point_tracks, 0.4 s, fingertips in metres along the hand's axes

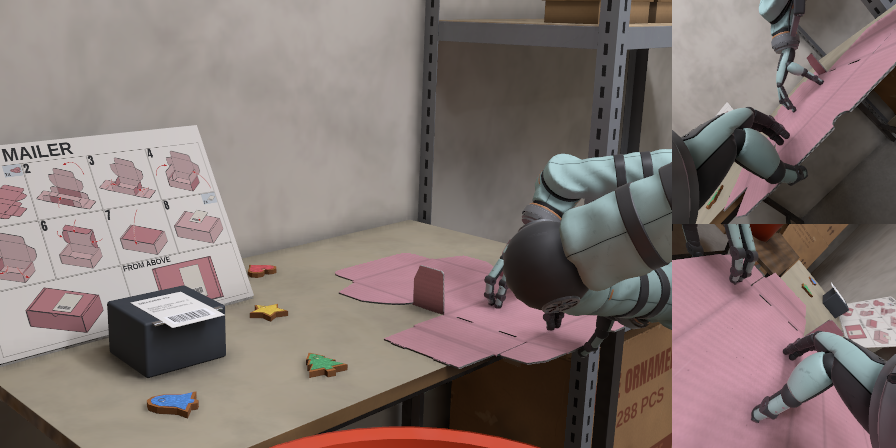R 291 116 1418, -3 97 24, -83 11 -54, 80, tips 13 -7 104, 17 85 105, 3 85 104. L 331 158 1255, -30 76 57, 54 63 -56, 43, tips 13 -11 105, 18 -67 105, 4 -66 105. Base. Camera 471, 1 -97 -25
0: (522.5, 222.9, 1.389)
1: (538.8, 290.8, 1.445)
2: (493.7, 300.6, 1.391)
3 thumb: (0.013, -0.007, 0.104)
4 index: (0.017, 0.085, 0.105)
5 middle: (0.003, 0.085, 0.104)
10: (609.1, 272.5, 1.187)
11: (584.1, 350.3, 1.238)
12: (553.4, 319.2, 1.273)
13 thumb: (0.013, -0.011, 0.105)
14 index: (0.018, -0.067, 0.105)
15 middle: (0.004, -0.066, 0.105)
base: (0.000, 0.000, 0.000)

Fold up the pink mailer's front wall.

0: (521.9, 229.4, 1.391)
1: (539.5, 296.2, 1.448)
2: (494.6, 307.3, 1.394)
3 thumb: (0.013, -0.007, 0.105)
4 index: (0.018, 0.085, 0.105)
5 middle: (0.003, 0.085, 0.107)
10: (586.5, 234.9, 1.203)
11: (560.2, 308.7, 1.257)
12: (550.0, 300.5, 1.269)
13 thumb: (0.016, -0.046, 0.094)
14 index: (0.018, -0.046, 0.100)
15 middle: (0.004, -0.055, 0.102)
